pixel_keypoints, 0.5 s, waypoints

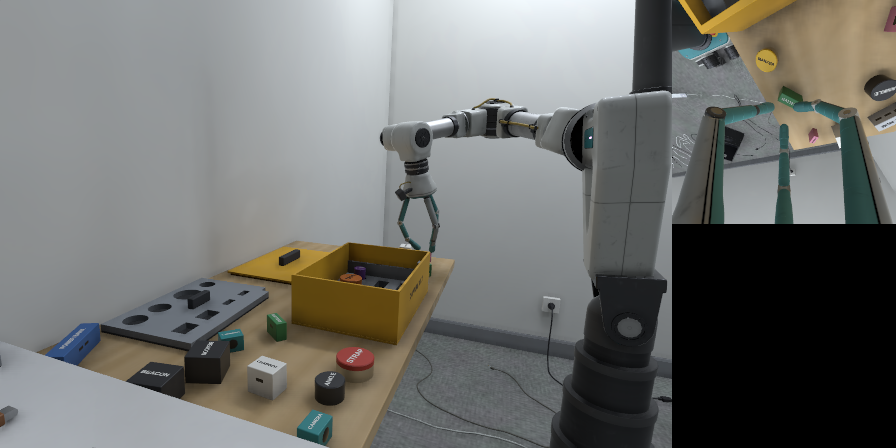R 244 58 1098, 19 93 31, -28 -25 93, 34, tips 0 -23 199, 20 11 199, -20 12 199. Base. Camera 343, 2 -98 -19

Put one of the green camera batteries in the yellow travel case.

R584477503595544500584533507t500500500i501500500m499500500 B500500500
